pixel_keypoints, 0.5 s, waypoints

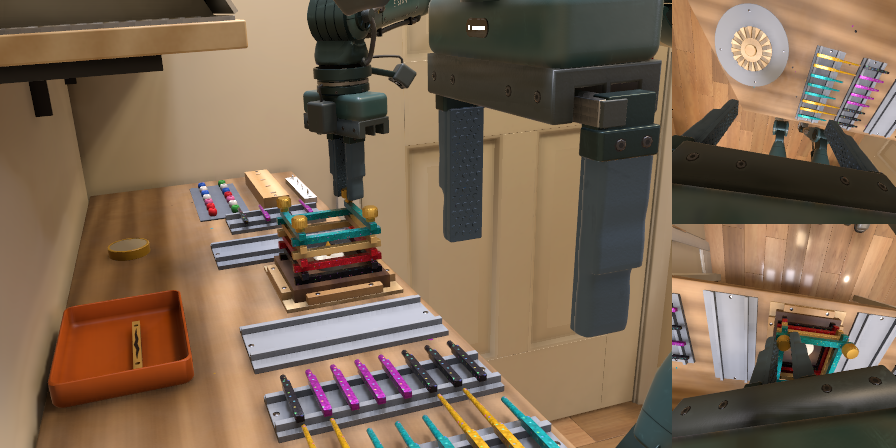R 16 -46 837, 5 95 32, 61 22 -76, 17. L 89 14 319, 5 95 32, -28 -29 91, 110. Base. Camera 322, -6 -95 -32

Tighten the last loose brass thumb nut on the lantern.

R506303500517441497505450503 B500500500
